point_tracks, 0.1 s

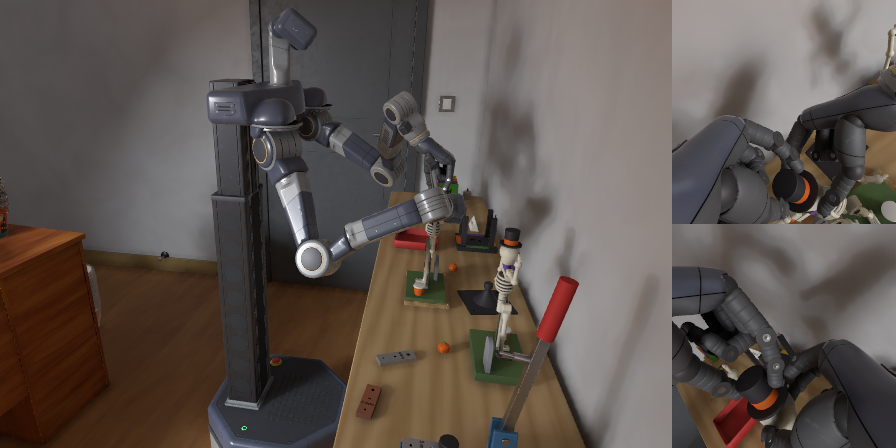R 273 -49 1246, -24 7 97, 97 -8 24, 30, tips 15 23 124, 25 68 125, 6 66 125, -10 43 56, -22 42 51. L 272 -94 1233, -1 95 33, -97 -9 24, 5, tips -1 -32 124, 30 -61 126, 7 -45 70, -10 -41 62, -21 -40 56. Base. Camera 648, 1 -94 -35
0: (457.4, 199.3, 1.129)
1: (427.1, 205.4, 1.240)
2: (443.8, 204.1, 1.252)
3: (0.015, 0.023, 0.124)
4: (0.025, 0.068, 0.125)
5: (0.006, 0.066, 0.125)
6: (-0.010, 0.043, 0.056)
7: (-0.022, 0.042, 0.051)
10: (440.1, 143.3, 1.194)
11: (431.4, 187.8, 1.236)
12: (441.0, 188.5, 1.230)
13: (-0.001, -0.032, 0.124)
14: (0.030, -0.061, 0.126)
15: (0.007, -0.045, 0.070)
16: (-0.010, -0.041, 0.062)
17: (-0.021, -0.040, 0.056)
base: (0.000, 0.000, 0.000)

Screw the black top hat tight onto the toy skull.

0: (457.5, 199.1, 1.129)
1: (429.7, 205.1, 1.241)
2: (441.4, 204.1, 1.249)
3: (0.020, 0.057, 0.112)
4: (0.021, 0.049, 0.118)
5: (0.006, 0.052, 0.118)
10: (440.0, 143.3, 1.194)
11: (430.5, 187.7, 1.237)
12: (441.9, 188.6, 1.230)
13: (-0.001, -0.028, 0.124)
14: (0.030, -0.065, 0.126)
15: (0.007, -0.045, 0.069)
